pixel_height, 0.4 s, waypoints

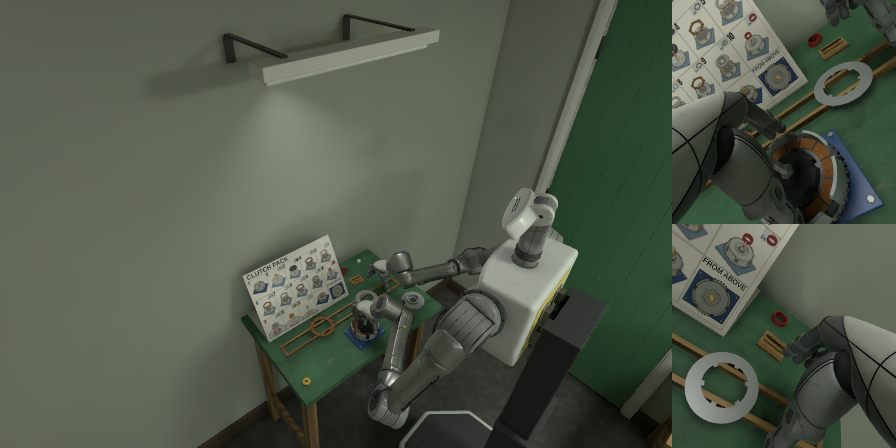R 176 1282 1251, 1 100 2, -57 -2 82, 104, tips 9 -10 133, 25 112 135, 6 112 135, -11 113 131. L 113 1307 1058, -3 100 3, 65 4 -76, 104, tips 9 10 133, 25 -111 135, 7 -112 136, -11 -45 66. Camera 1377, -1 61 80, 100 1 0

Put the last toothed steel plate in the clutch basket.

R377282095500500500499t500500500i500500500m500499500r500499500 L365319076500500500499t500500500i500499500m500500500r500502506
